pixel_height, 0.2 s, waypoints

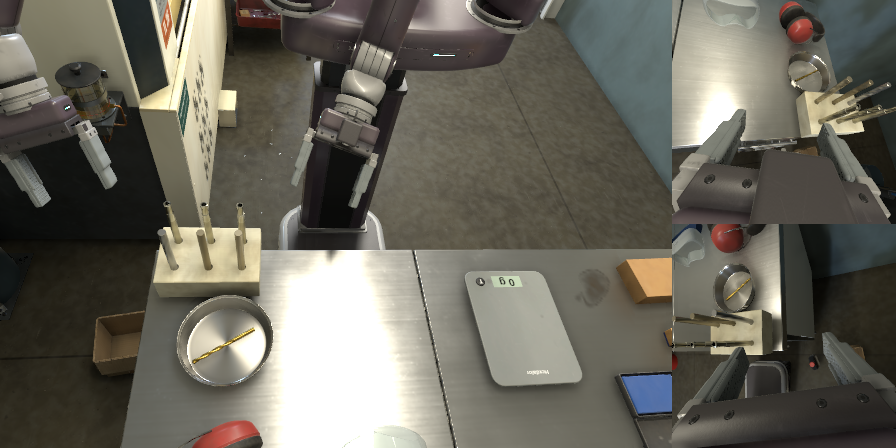R -322 538 417, 34 84 -42, -94 27 -21, 94. L 53 555 465, -27 65 -71, -96 -21 17, 94. Camera 730, 10 81 58, 99 -13 0

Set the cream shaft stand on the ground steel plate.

done
